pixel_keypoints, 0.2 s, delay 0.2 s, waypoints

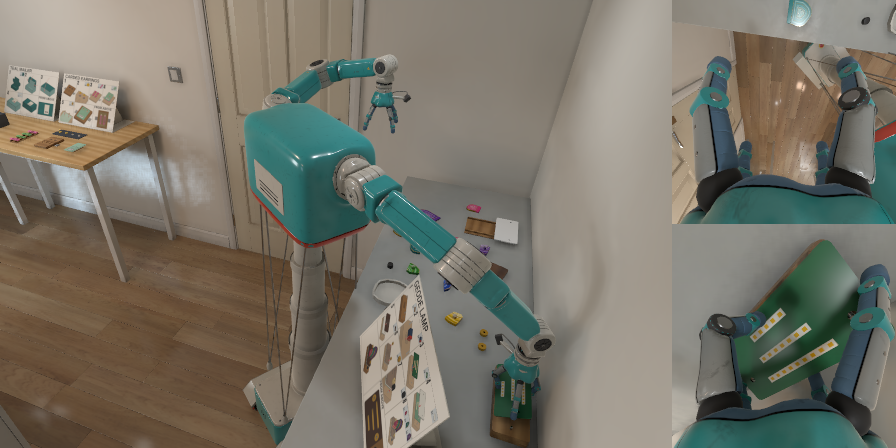R 473 442 1156, -4 84 55, 94 21 -26, 54, tips 0 -35 123, 89 0 114, 0 32 123, -90 0 113. L 170 -379 1637, -2 82 57, 54 49 -69, 126, tips 0 73 123, 73 0 123, 0 -73 123, -73 0 123. Base. Camera 1058, 2 -82 -57

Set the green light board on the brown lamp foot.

R686703503661741502687753504t500501500i498500502m500496499r500500500 L546303500555359500532340500 B500500500
